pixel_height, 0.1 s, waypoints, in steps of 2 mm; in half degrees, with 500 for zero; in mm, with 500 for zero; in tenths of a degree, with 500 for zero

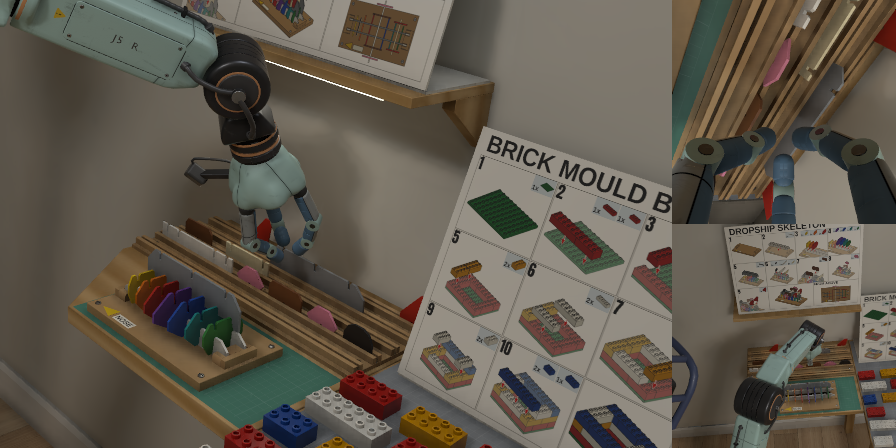R -16 474 1048, 28 91 29, 64 -40 66, 16, tips 0 -16 147, 14 8 147, -14 8 146. Base. Camera 1322, 4 39 92, 99 -10 0

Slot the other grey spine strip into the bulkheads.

R308246419502500498501t500500500i500500500m499500499 B500500500
